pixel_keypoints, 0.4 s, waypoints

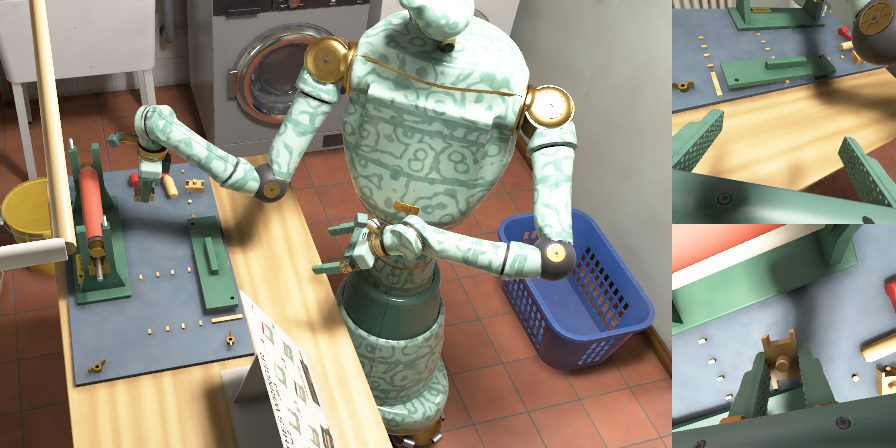R -444 -74 1948, -26 69 67, -15 -72 68, 26. L -21 57 1843, -85 14 50, 28 -68 68, 110. Base. Camera 1532, 9 -69 -71

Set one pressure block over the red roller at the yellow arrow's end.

R284370407279442412279425410 L537527500 B500500500
